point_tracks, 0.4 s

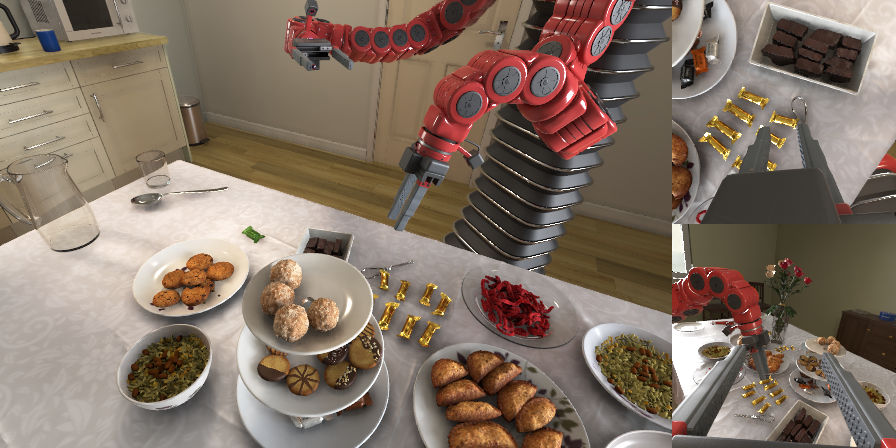R -15 -336 726, 36 62 -70, -93 17 -33, 80. L 116 -10 659, -34 81 49, -19 -57 80, 28. Camera 1298, 3 -80 -59
0: (310.2, 48.3, 0.810)
1: (349.6, 62.8, 0.742)
2: (305.0, 63.8, 0.710)
10: (425.2, 161.6, 0.600)
11: (392.0, 211.0, 0.678)
12: (400.3, 224.8, 0.639)

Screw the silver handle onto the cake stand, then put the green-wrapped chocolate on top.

0: (310.1, 48.4, 0.810)
1: (349.5, 63.0, 0.742)
2: (304.9, 63.9, 0.709)
10: (385.9, 200.9, 0.651)
11: (374.2, 238.9, 0.747)
12: (384.4, 256.3, 0.706)
